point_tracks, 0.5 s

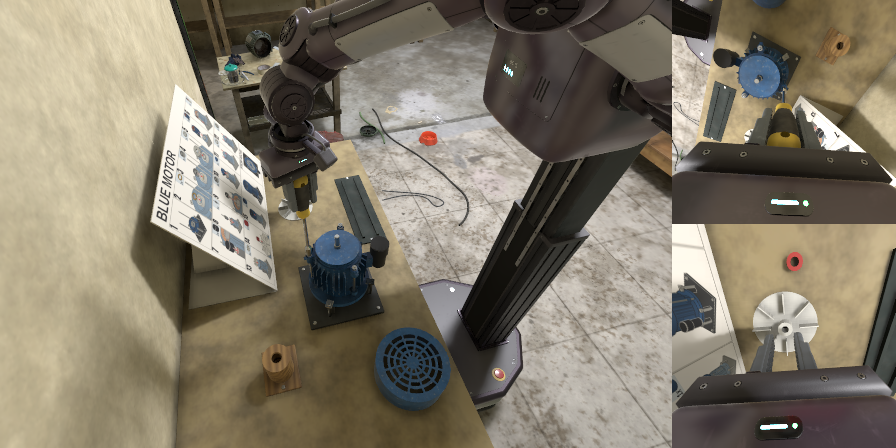R -136 -94 1097, 2 67 75, 97 -19 14, 26. L -63 -45 658, 4 67 74, -83 43 -35, 32. Base. Camera 821, -3 -66 -75
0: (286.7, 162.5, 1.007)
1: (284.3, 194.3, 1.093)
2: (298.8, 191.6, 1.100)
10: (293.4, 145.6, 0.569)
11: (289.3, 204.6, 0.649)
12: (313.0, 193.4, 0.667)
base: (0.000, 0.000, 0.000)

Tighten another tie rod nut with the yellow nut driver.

0: (286.6, 162.6, 1.007)
1: (284.3, 194.4, 1.093)
2: (298.8, 191.7, 1.100)
10: (291.7, 147.0, 0.570)
11: (295.0, 197.8, 0.663)
12: (303.4, 201.8, 0.655)
